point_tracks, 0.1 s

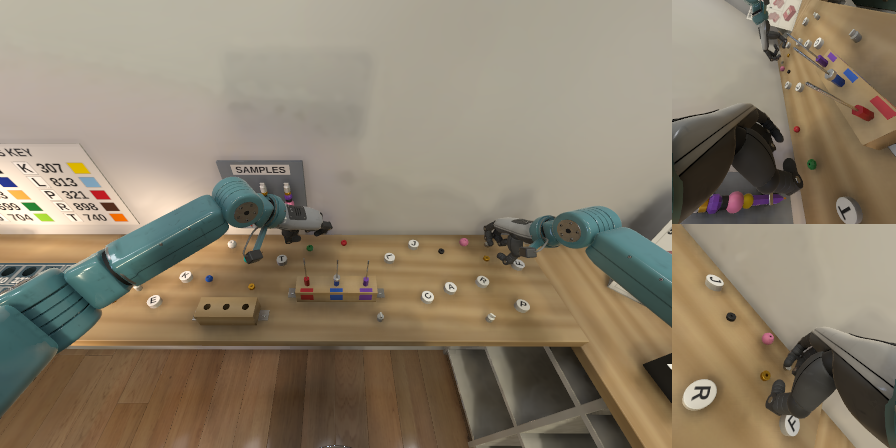R 404 72 668, 0 70 71, -18 -70 69, 14, tips 17 26 107, 17 67 108, 7 43 74. L -67 32 629, -3 42 91, -95 26 -15, 18, tips 16 -23 107, 17 -69 108, 6 -44 74. Base. Head 0 45. Camera 548, 0 -71 -71
0: (516.3, 217.2, 0.583)
1: (497.3, 256.3, 0.656)
2: (489.4, 246.0, 0.680)
3: (0.017, 0.026, 0.107)
4: (0.017, 0.067, 0.108)
5: (0.007, 0.043, 0.074)
10: (302.8, 213.4, 0.521)
11: (299.3, 238.3, 0.626)
12: (314.7, 234.1, 0.632)
13: (0.016, -0.023, 0.107)
14: (0.017, -0.069, 0.108)
15: (0.006, -0.044, 0.074)
base: (0.000, 0.000, 0.000)
head: (0.000, 0.785)

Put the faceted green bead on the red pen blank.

0: (516.3, 217.2, 0.583)
1: (497.4, 256.3, 0.656)
2: (489.4, 245.9, 0.680)
4: (0.018, 0.067, 0.108)
10: (303.5, 215.9, 0.537)
11: (300.5, 236.5, 0.647)
12: (314.5, 233.9, 0.650)
13: (0.017, -0.025, 0.106)
14: (0.017, -0.066, 0.107)
15: (0.007, -0.044, 0.073)
